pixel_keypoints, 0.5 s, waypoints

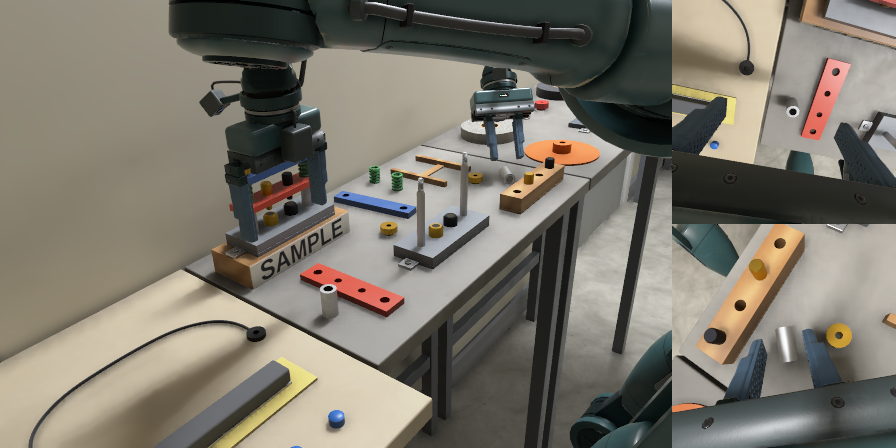R 327 -136 1109, 7 99 -15, -100 7 1, 38. L -63 -15 715, 7 89 45, 66 -38 65, 110. Base. Camera 456, -7 -89 -45

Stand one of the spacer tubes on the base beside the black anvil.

R662331516682417515653420516 L437340500 B500500500
